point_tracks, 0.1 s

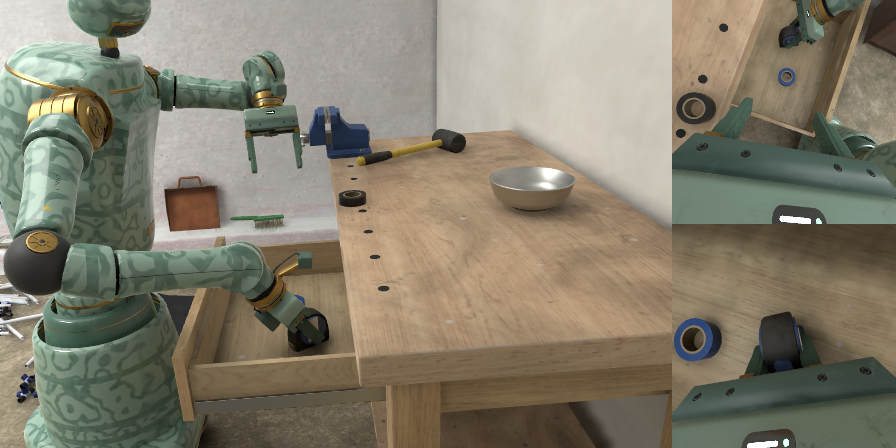R -47 199 1064, 53 63 57, 54 27 -80, 32. L -125 -125 1219, 15 98 -16, -98 13 -16, 84. Camera 590, -6 -93 -36
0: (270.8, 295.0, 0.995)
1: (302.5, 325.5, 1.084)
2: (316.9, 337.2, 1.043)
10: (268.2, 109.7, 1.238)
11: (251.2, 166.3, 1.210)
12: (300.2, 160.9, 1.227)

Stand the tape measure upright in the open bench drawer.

0: (271.2, 295.9, 0.996)
1: (299.4, 323.5, 1.095)
2: (321.0, 341.1, 1.033)
10: (268.3, 109.7, 1.238)
11: (251.2, 166.3, 1.210)
12: (300.2, 160.9, 1.227)
